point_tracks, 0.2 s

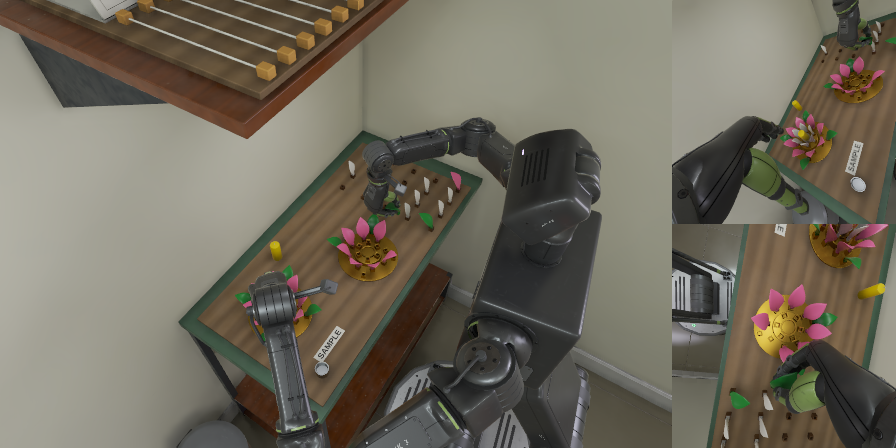R 169 -47 1359, 61 20 76, -63 71 32, 2, tips 15 35 124, 24 53 125, 6 52 125, -10 43 56, -22 42 51. L -113 178 996, 4 63 78, 31 73 -61, 96, tips 15 12 123, 21 -106 124, 4 -106 125, -13 -107 122, -28 -104 102. Base. Camera 1192, -4 -63 -78
0: (370.0, 196.9, 1.267)
1: (395.5, 204.2, 1.355)
2: (390.4, 209.7, 1.362)
3: (0.015, 0.035, 0.124)
4: (0.024, 0.053, 0.125)
5: (0.006, 0.052, 0.125)
6: (-0.010, 0.043, 0.056)
7: (-0.022, 0.042, 0.051)
10: (273.9, 276.0, 0.903)
11: (288.9, 330.0, 0.961)
12: (275.6, 284.4, 1.031)
13: (0.015, 0.012, 0.123)
14: (0.021, -0.106, 0.124)
15: (0.004, -0.106, 0.125)
16: (-0.013, -0.107, 0.122)
17: (-0.028, -0.104, 0.102)
base: (0.000, 0.000, 0.000)

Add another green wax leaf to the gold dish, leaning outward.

0: (364.4, 211.1, 1.235)
1: (387.4, 215.0, 1.332)
2: (383.2, 220.6, 1.337)
3: (0.016, 0.048, 0.120)
4: (0.023, 0.048, 0.123)
5: (0.006, 0.045, 0.122)
6: (-0.010, 0.042, 0.056)
7: (-0.021, 0.041, 0.052)
